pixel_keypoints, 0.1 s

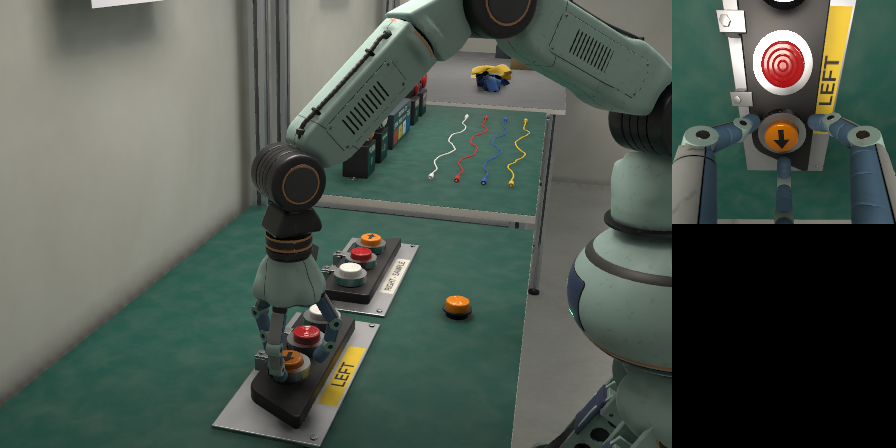R -61 177 1000, -1 94 35, 70 25 -66, 62, tips 0 -39 147, 34 19 146, -34 19 146. Base. Camera 1368, 1 -94 -34

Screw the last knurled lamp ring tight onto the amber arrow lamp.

R453574500427689484481703517t500500500i499500500m500500500
